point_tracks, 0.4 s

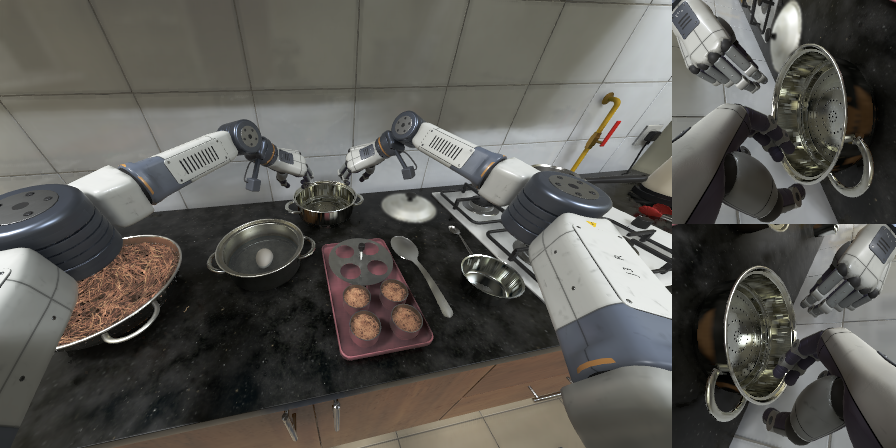R 59 -141 707, -10 31 94, -98 10 -14, 32, tips 15 24 125, 24 70 125, 6 70 125, -10 40 66, -21 39 59. L -124 -121 680, -10 31 94, -98 11 -14, 32, tips 15 -24 124, 24 -70 125, 6 -70 125, -10 -40 66, -22 -39 60. Base. Head -10 37. Camera 1299, 0 -80 -60
0: (362.1, 155.7, 0.593)
1: (361.7, 177.7, 0.710)
2: (345.8, 178.9, 0.703)
3: (0.015, 0.024, 0.125)
4: (0.024, 0.070, 0.125)
5: (0.006, 0.070, 0.125)
6: (-0.010, 0.040, 0.066)
7: (-0.021, 0.039, 0.059)
10: (290.8, 160.2, 0.567)
11: (285.6, 183.8, 0.677)
12: (302.8, 182.4, 0.684)
13: (0.015, -0.024, 0.124)
14: (0.024, -0.070, 0.125)
15: (0.006, -0.070, 0.125)
16: (-0.010, -0.040, 0.066)
17: (-0.022, -0.039, 0.060)
base: (0.000, 0.000, 0.000)
head: (-0.175, 0.647)

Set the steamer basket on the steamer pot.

0: (359.6, 170.1, 0.620)
1: (359.6, 189.0, 0.736)
2: (344.7, 190.4, 0.729)
3: (0.015, 0.024, 0.124)
4: (0.024, 0.069, 0.125)
6: (-0.010, 0.040, 0.065)
7: (-0.020, 0.039, 0.060)
10: (291.7, 175.1, 0.594)
11: (287.4, 195.3, 0.704)
12: (302.1, 194.0, 0.711)
13: (0.015, -0.025, 0.124)
14: (0.024, -0.068, 0.125)
15: (0.006, -0.069, 0.125)
16: (-0.010, -0.040, 0.065)
17: (-0.021, -0.039, 0.060)
